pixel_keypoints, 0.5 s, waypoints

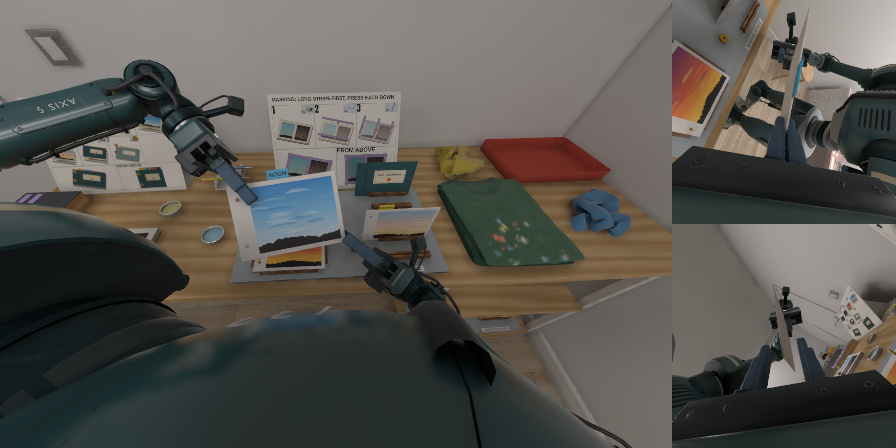R 22 28 417, -77 -61 -19, -17 -9 98, 36. L -147 -46 380, 62 76 17, 16 8 -98, 2. Base. Head 22 50. Camera 538, 0 -64 -77

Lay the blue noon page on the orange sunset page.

R551568492507515491502509493 L362371500412457506414458493 E500500
